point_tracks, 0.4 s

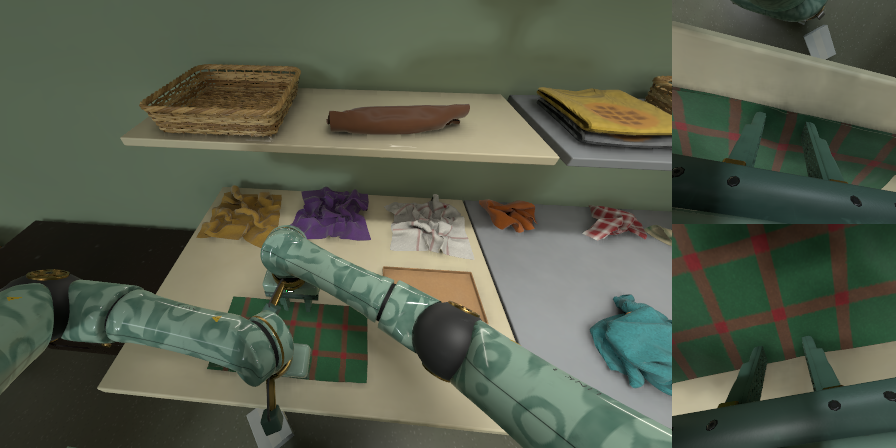R -90 191 618, 0 70 72, -100 -6 6, 40. L -99 284 525, 2 57 82, -100 -6 6, 41. Base. Head 6 46. Camera 1410, 0 -70 -72
0: (290.5, 276.0, 0.532)
1: (309.4, 305.3, 0.616)
2: (284.1, 303.2, 0.619)
10: (272.6, 355.8, 0.426)
11: (270.4, 364.0, 0.527)
12: (300.4, 366.9, 0.523)
base: (0.000, 0.000, 0.000)
head: (0.101, 0.800)

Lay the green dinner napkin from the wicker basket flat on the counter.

0: (290.7, 276.5, 0.534)
1: (308.2, 305.5, 0.618)
2: (285.5, 303.6, 0.621)
10: (273.0, 356.0, 0.429)
11: (272.3, 364.4, 0.528)
12: (298.9, 366.9, 0.525)
